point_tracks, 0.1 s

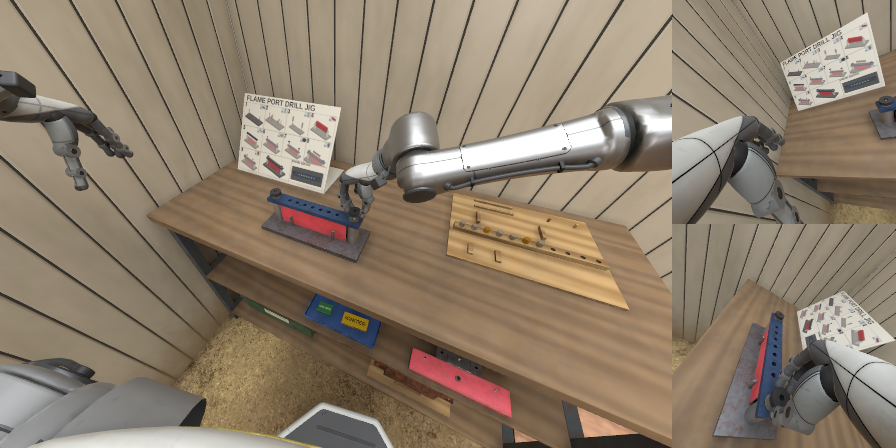R 48 -36 574, 1 72 69, -71 -48 52, 24, tips 15 29 134, 26 69 135, 6 69 135, -11 47 60. L -458 -115 445, 0 72 70, 12 69 -71, 104, tips 9 10 133, 25 -112 135, 6 -113 135, -11 -113 131. Base. Camera 510, 0 -72 -69
0: (356.2, 166.7, 0.491)
1: (360.4, 212.7, 0.562)
2: (347.6, 205.0, 0.585)
3: (0.015, 0.029, 0.134)
4: (0.026, 0.069, 0.135)
5: (0.006, 0.069, 0.135)
6: (-0.011, 0.047, 0.060)
10: (51.1, 98.0, 0.361)
11: (82.9, 182.4, 0.401)
12: (121.9, 150.5, 0.489)
13: (0.009, 0.010, 0.133)
14: (0.025, -0.112, 0.135)
15: (0.006, -0.113, 0.135)
16: (-0.011, -0.113, 0.131)
base: (0.000, 0.000, 0.000)

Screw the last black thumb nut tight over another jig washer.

0: (355.9, 169.2, 0.495)
1: (357.8, 213.2, 0.570)
2: (349.4, 208.2, 0.585)
3: (0.014, 0.041, 0.131)
4: (0.025, 0.065, 0.134)
5: (0.007, 0.062, 0.133)
10: (50.9, 97.7, 0.361)
11: (82.8, 182.1, 0.400)
12: (121.8, 150.3, 0.489)
